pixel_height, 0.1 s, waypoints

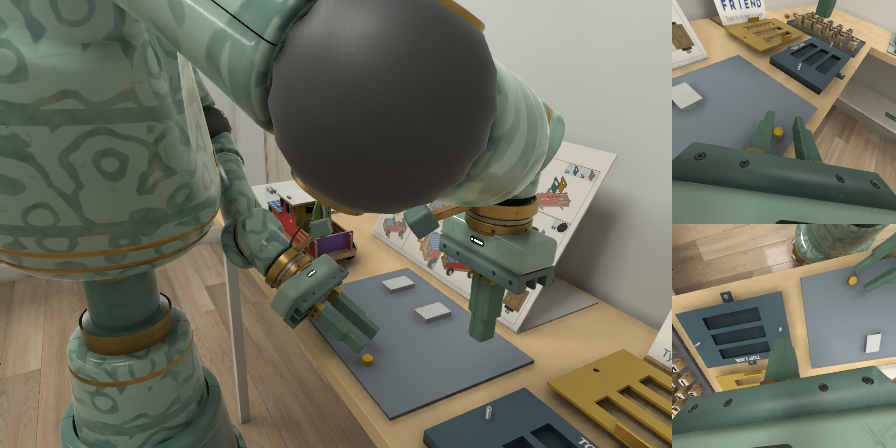R 159 310 447, -1 100 -2, -48 1 88, 0. L 37 400 556, 75 48 -45, -52 1 -85, 27. Base. Camera 450, 0 39 92, 100 0 0

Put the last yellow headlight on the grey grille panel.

R481326140500501501501 L362340043 B500500500
